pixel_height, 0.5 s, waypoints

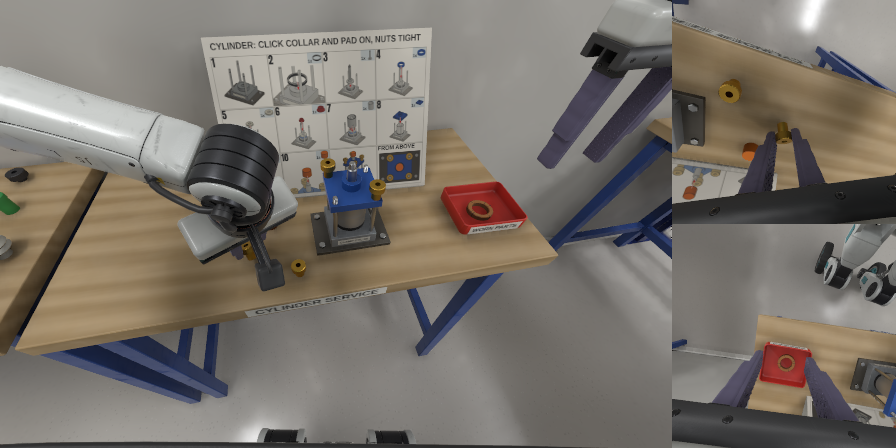R 326 227 313, 0 100 0, -98 0 -18, 62. L -152 383 268, -26 90 34, -80 -1 -60, 23. Base. Head 0 50. Camera 425, 0 77 64, 100 0 0

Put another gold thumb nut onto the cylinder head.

R573153198 L245244041535495528477 B500500500
